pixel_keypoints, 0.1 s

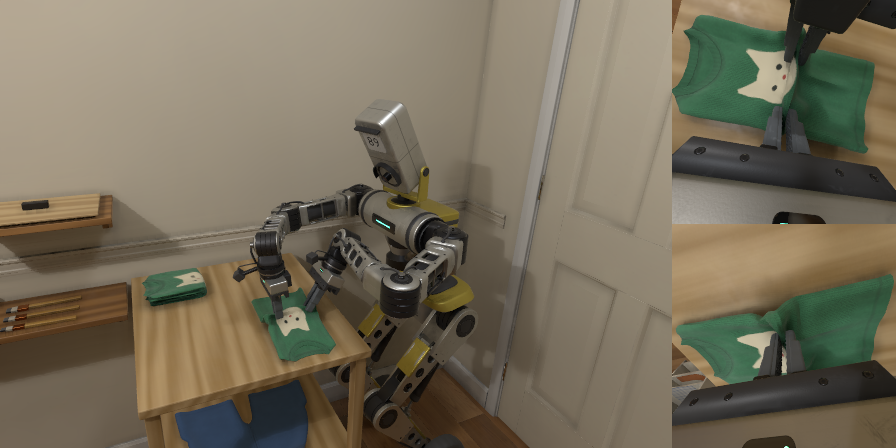R -156 239 1212, 8 91 40, -40 -34 85, 8. L -75 227 1245, -50 86 10, -40 -34 85, 8. Base. Camera 1488, 2 -93 -36

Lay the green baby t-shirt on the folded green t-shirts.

R436569497442629500440624495 L494562498471614495473619501 B500500500
